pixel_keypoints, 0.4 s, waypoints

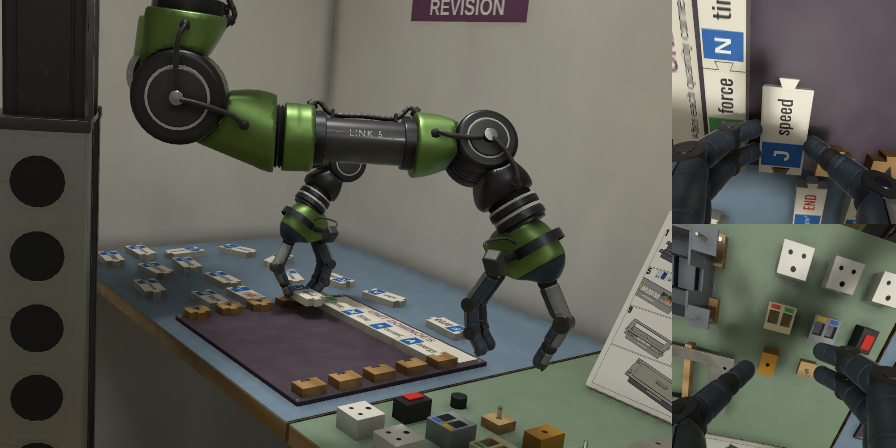R 206 145 954, -8 98 20, -82 -18 54, 52, tips 0 -35 146, 12 34 147, -12 34 147. L -62 113 1460, -6 97 22, -82 8 -57, 35, tips 0 25 145, 12 -27 146, -12 -27 146. Base. Camera 449, 7 -98 -20

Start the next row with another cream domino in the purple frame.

R687534500705696499644670501t500500500i500500500m500501500 L471501499456601500475597494t500488497i500510497m500510497 B500500500
